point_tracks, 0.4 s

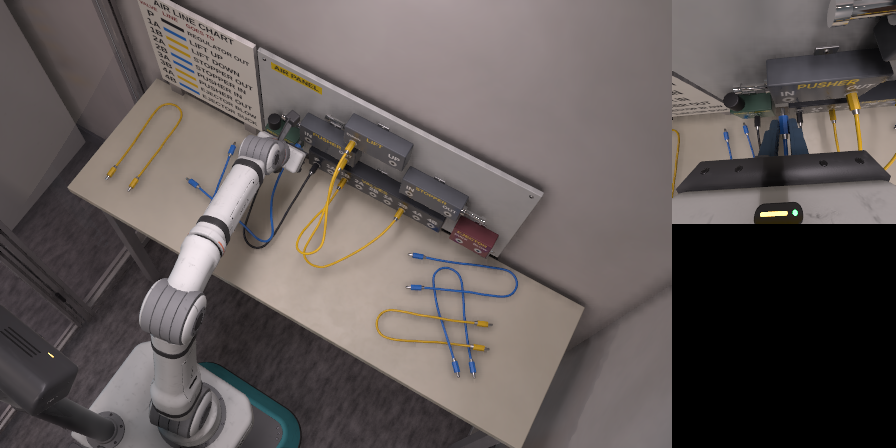R -97 -172 1637, 26 -15 96, 86 48 -16, 14. Base. Camera 2536, 4 -39 -92
0: (275.6, 151.4, 1.523)
1: (286.9, 145.5, 1.640)
2: (299.2, 152.2, 1.635)
base: (0.000, 0.000, 0.000)

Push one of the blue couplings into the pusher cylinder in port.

0: (280.5, 154.0, 1.531)
1: (293.6, 150.0, 1.648)
2: (301.1, 154.1, 1.645)
